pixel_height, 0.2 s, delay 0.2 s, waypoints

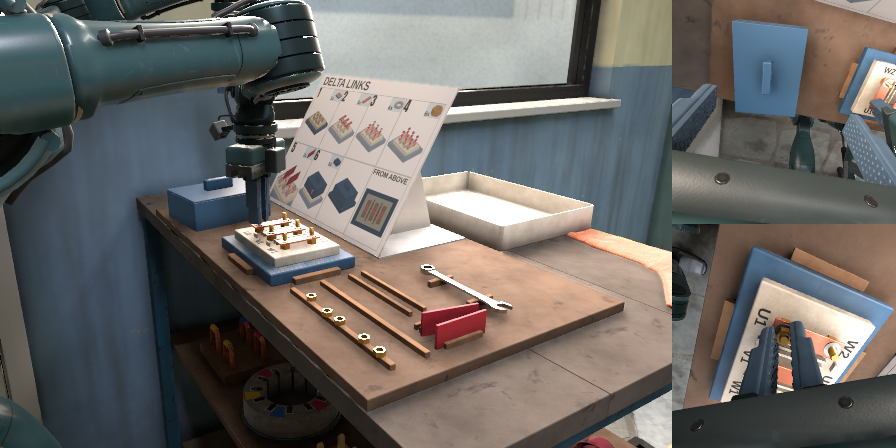R -127 277 900, 0 100 0, 39 0 92, 12. L -191 90 1098, 0 100 0, 53 0 -85, 110. Base. Camera 355, 0 31 95, 100 0 0

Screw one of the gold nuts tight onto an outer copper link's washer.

R258214079500601500496 L234088266 B500500500
